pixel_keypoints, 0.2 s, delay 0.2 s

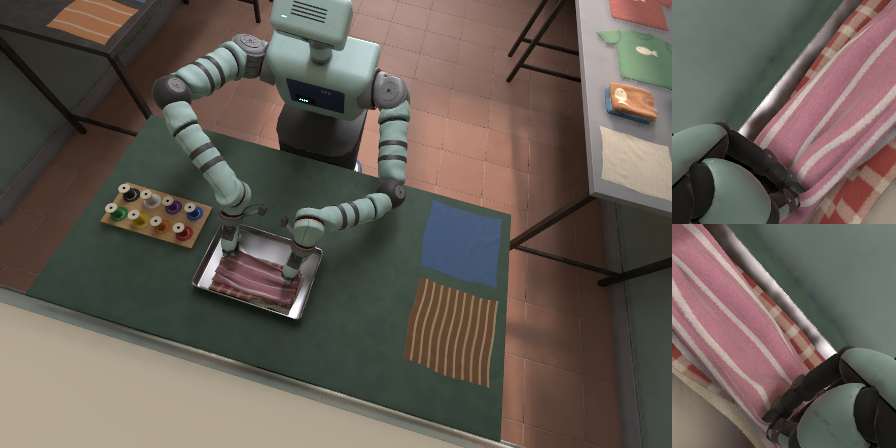R -301 79 976, -8 41 91, -28 86 -42, 0, tips 11 41 101, 18 44 104, 1 43 104. L -131 149 959, -8 42 91, 39 -82 41, 0, tips 13 -45 100, 19 -46 105, 5 -44 104. Base. Camera 1754, 8 -42 -91

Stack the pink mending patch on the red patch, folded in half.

R391516506401534506399543506t507526483i498480488m503492495 L454555507456569506454578506t505479485i498523487m499509495 B500500500
